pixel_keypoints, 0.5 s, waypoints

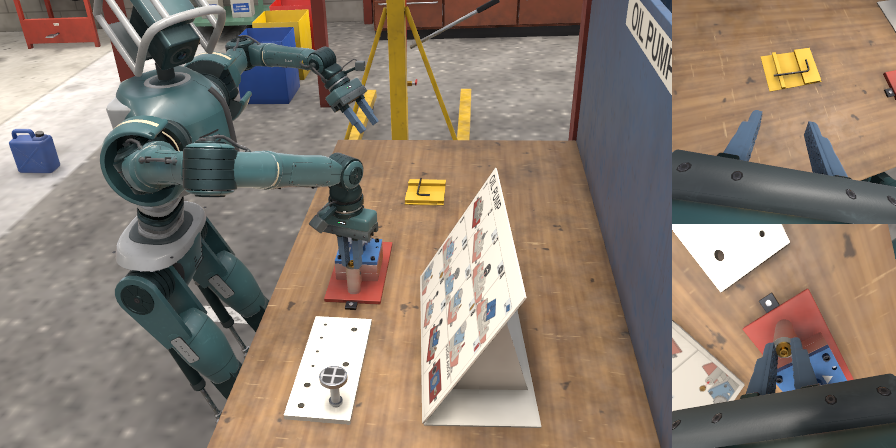R 33 76 1430, 9 85 52, -88 -18 45, 17. L 84 -270 1863, 59 81 5, -58 46 -67, 51. Base. Camera 1743, -8 -86 -51

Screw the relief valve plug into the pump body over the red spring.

R510479500526549510503558489 L504296500 B500500500
